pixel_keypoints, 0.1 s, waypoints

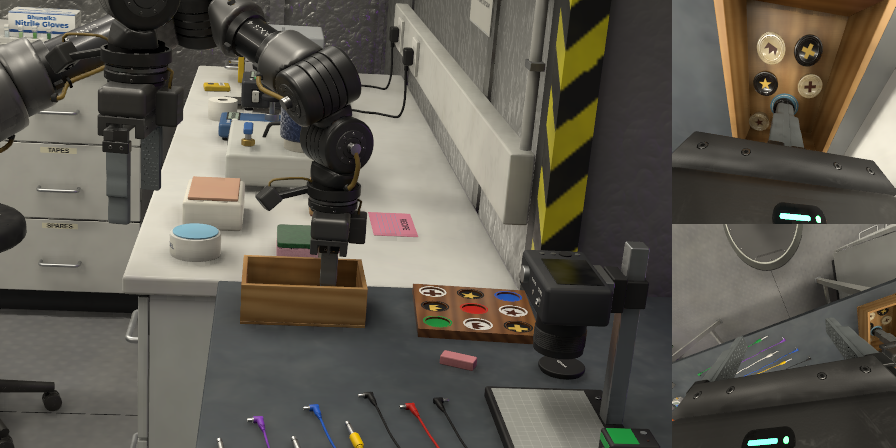R -206 -31 1153, -6 95 31, 10 -31 95, 110. L -11 92 1477, -6 95 32, 5 -31 95, 0. Camera 576, 6 -95 -31

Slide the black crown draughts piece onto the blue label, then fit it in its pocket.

R301283501 L494473500489596503488609497
